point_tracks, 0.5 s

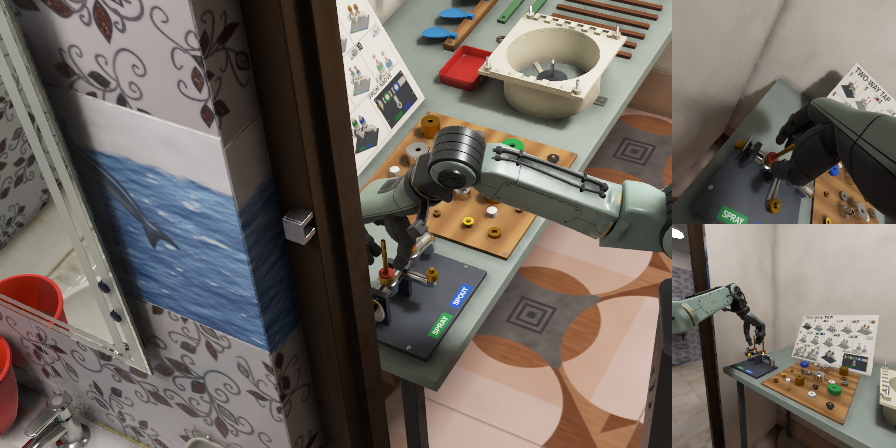R 76 50 1733, 11 72 68, -84 -30 45, 29, tips 19 32 149, 31 80 150, 8 80 150, -13 48 79. Camera 1347, -10 -72 -68
0: (377.7, 198.2, 1.651)
1: (397.7, 260.3, 1.723)
2: (370.5, 250.4, 1.744)
3: (0.019, 0.032, 0.149)
4: (0.031, 0.080, 0.150)
5: (0.008, 0.080, 0.150)
6: (-0.013, 0.048, 0.079)

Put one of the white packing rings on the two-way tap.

0: (374.0, 161.8, 1.603)
1: (394.5, 227.2, 1.674)
2: (366.6, 217.5, 1.696)
4: (0.031, 0.079, 0.150)
6: (-0.013, 0.048, 0.080)
